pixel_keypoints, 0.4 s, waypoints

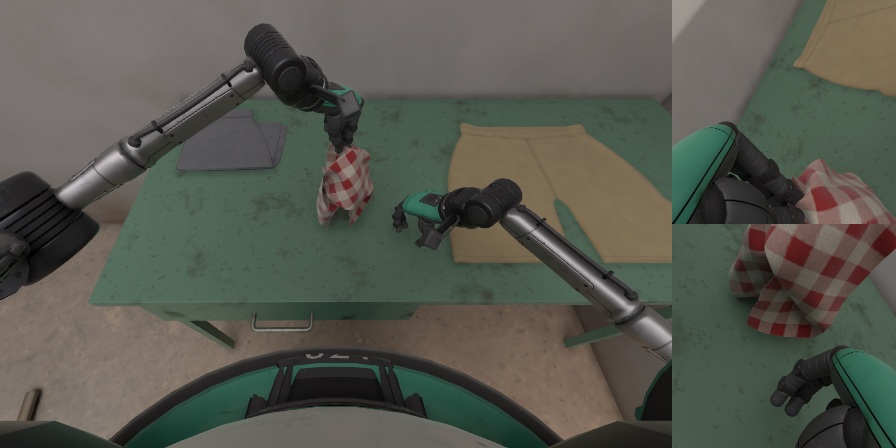R 162 20 634, 3 57 82, -59 -65 48, 36, tips 15 21 125, 24 72 126, 6 72 126, -10 40 66, -21 39 60. L 13 -151 548, 2 53 85, -67 64 -38, 0, tips 15 -37 126, 21 -50 126, 4 -51 126, -12 -47 122, -27 -49 109. Base. Head 0 56. Camera 1424, 0 -54 -84

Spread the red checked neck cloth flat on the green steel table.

R585459500584527498563499503t500500500i500500500m500500500r500499499l500500499 L495241378495352406503342406t503475491i499510496m500506497r500500500l500500500 B500500500 E499499
